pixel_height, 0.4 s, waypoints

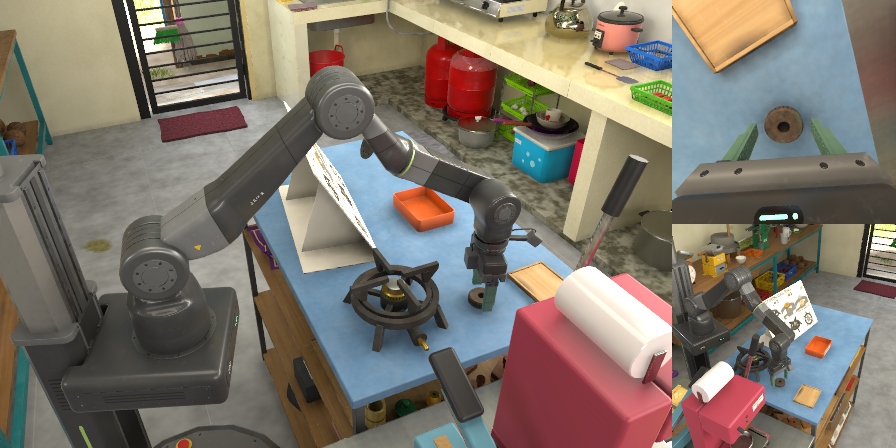R 287 807 902, 0 100 0, 3 0 -100, 76. Base. Camera 839, -2 57 82, 100 3 0

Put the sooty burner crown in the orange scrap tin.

R481294023501500500460 B500500500
